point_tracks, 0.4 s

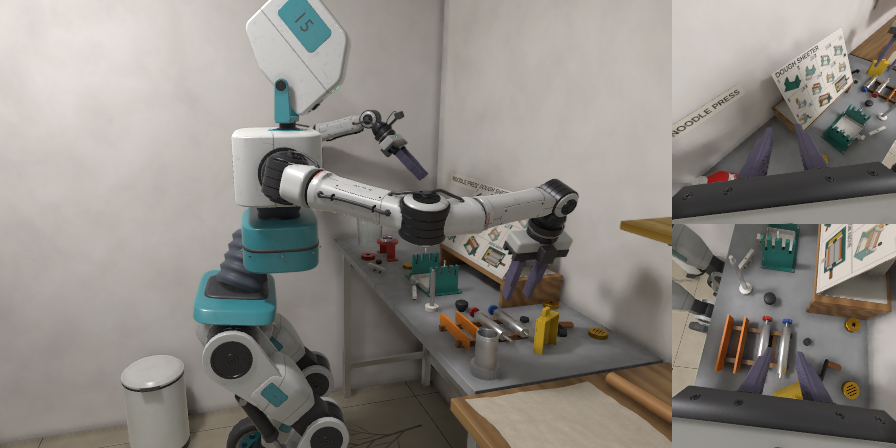R 418 157 1126, -9 81 58, 97 -6 23, 43. L 289 -166 1647, 66 75 -10, -39 23 -89, 40. Base. Camera 536, -1 -97 -24
0: (533.5, 250.8, 1.056)
1: (504.4, 292.4, 1.119)
2: (528.8, 289.9, 1.134)
10: (396.9, 147.7, 1.659)
11: (418.7, 175.0, 1.620)
12: (422.8, 172.5, 1.674)
base: (0.000, 0.000, 0.000)

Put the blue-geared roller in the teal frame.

0: (532.5, 261.4, 1.063)
1: (503.8, 302.4, 1.126)
2: (528.1, 299.7, 1.140)
